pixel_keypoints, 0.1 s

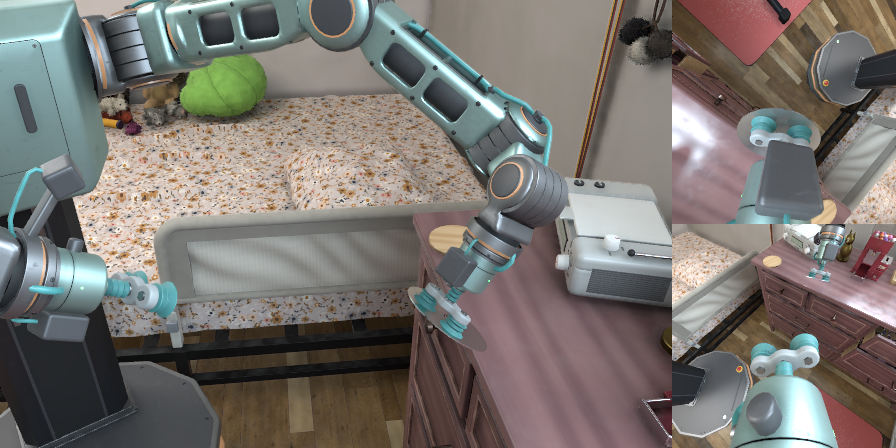R -174 65 544, 60 22 77, 76 16 -63, 40. L 122 119 710, -49 82 29, -57 -56 61, 0. Camera 576, 0 -85 -53

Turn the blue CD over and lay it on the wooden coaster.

R195627502312612498346638495 L633525483563633466574650467
